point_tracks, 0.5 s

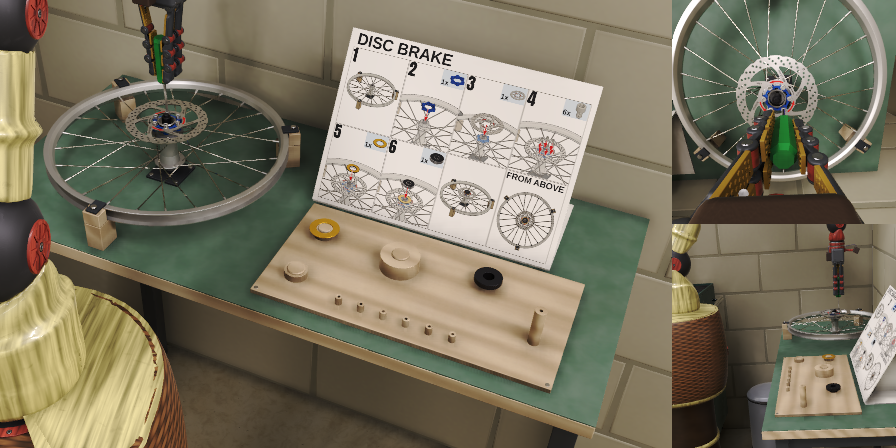R -289 -265 1530, -4 77 63, -91 -29 29, 21. Base. Camera 969, 4 -78 -63
0: (156.3, -2.7, 1.454)
1: (172.6, 67.0, 1.524)
2: (151.6, 61.2, 1.536)
base: (0.000, 0.000, 0.000)

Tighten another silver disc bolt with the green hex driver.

0: (156.8, -0.6, 1.456)
1: (163.9, 70.8, 1.520)
2: (161.5, 61.4, 1.543)
